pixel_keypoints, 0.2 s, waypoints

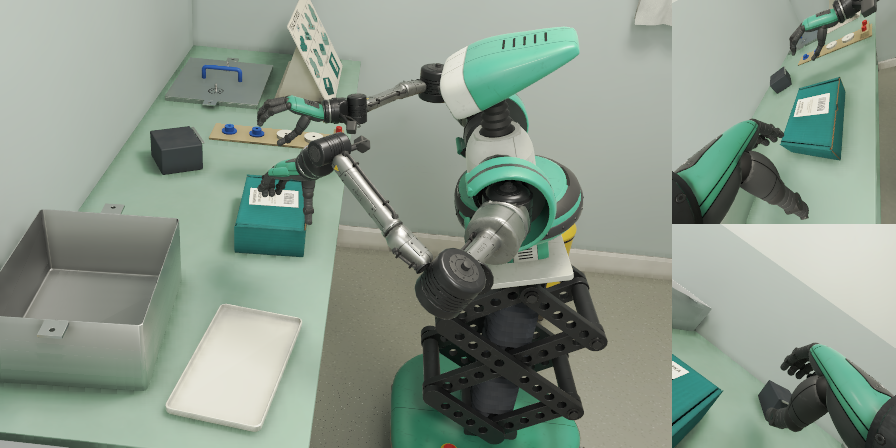R -159 -230 1931, -78 59 23, -61 -61 -51, 59, tips 15 10 125, 21 84 125, 4 84 125, -12 85 122, -28 87 110. L -91 -41 1606, -14 80 59, 62 53 -58, 96, tips 15 11 123, 21 -104 125, 4 -105 125, -13 -105 121, -28 -103 103. Base. Camera 1814, 7 -85 -53

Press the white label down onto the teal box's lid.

R473315500446374499427346501t500500500i500500500m500500500r500500500 L462395500t500500500i500500501m500500500r500500500l500501501 B500500500
